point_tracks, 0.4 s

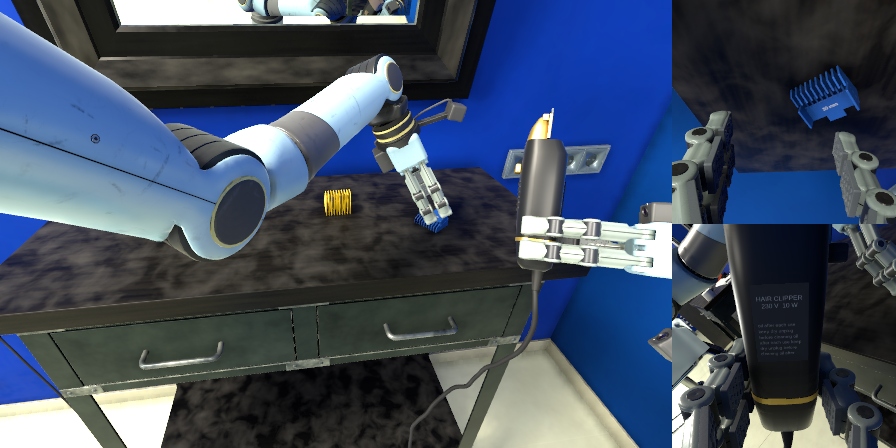R 218 17 388, -91 -9 41, 41 7 91, 39. L 169 -37 602, 50 71 50, -3 -56 83, 68. Camera 362, 0 -84 -54
0: (663.5, 250.3, 0.338)
1: (529.2, 236.5, 0.361)
2: (523.7, 238.3, 0.414)
10: (403.0, 146.6, 0.543)
11: (424.3, 190.1, 0.639)
12: (437.4, 215.5, 0.566)

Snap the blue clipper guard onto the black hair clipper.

0: (664.2, 249.8, 0.338)
1: (529.2, 236.1, 0.365)
2: (524.5, 237.5, 0.410)
10: (423.6, 149.9, 0.550)
11: (414.4, 192.1, 0.664)
12: (452.0, 210.5, 0.604)
